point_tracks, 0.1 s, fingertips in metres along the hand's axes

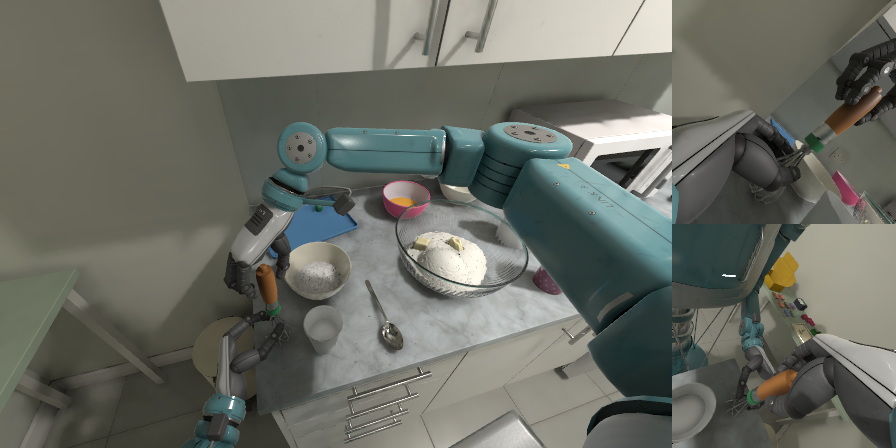R -115 95 441, -2 76 65, -74 42 -52, 36, tips 15 21 124, 21 72 126, 4 72 126. L -124 191 517, 71 -49 51, 71 48 -52, 17, tips 15 -29 124, 21 -59 125, 3 -63 125. Base. Head -22 41. Camera 557, 0 -76 -66
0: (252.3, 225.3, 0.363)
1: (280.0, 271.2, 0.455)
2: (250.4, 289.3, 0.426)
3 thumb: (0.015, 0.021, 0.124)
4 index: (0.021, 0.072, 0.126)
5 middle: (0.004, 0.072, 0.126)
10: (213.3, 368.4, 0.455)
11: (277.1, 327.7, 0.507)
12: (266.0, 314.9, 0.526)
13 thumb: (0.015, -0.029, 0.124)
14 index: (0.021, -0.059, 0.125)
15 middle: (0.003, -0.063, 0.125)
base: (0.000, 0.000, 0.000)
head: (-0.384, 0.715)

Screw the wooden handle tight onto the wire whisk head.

0: (251.2, 225.7, 0.363)
1: (273.3, 267.9, 0.461)
2: (255.4, 293.8, 0.420)
5 middle: (0.004, 0.073, 0.126)
10: (213.3, 368.9, 0.456)
11: (274.8, 325.6, 0.512)
12: (268.2, 317.9, 0.523)
13 thumb: (0.016, -0.054, 0.115)
14 index: (0.020, -0.043, 0.118)
15 middle: (0.004, -0.054, 0.121)
head: (-0.382, 0.715)
